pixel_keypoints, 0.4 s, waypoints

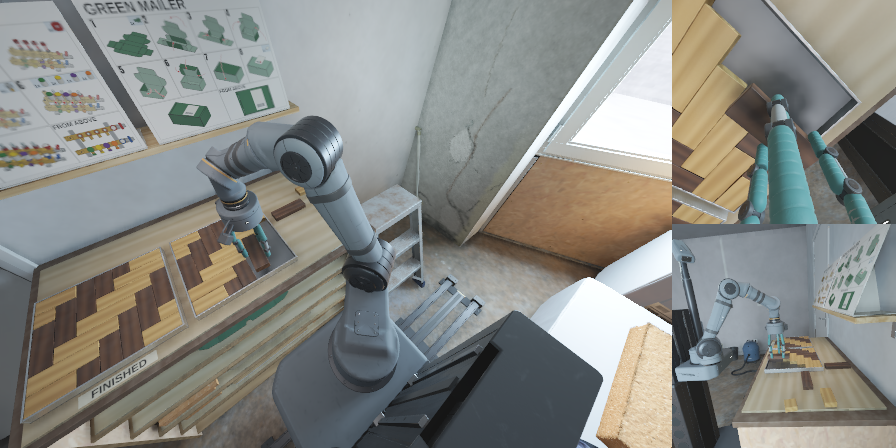R -248 75 705, -1 66 75, 84 -41 36, 63. Base. Camera 658, 0 -66 -75

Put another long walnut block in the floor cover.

R408505509408549508429532508 B500500500
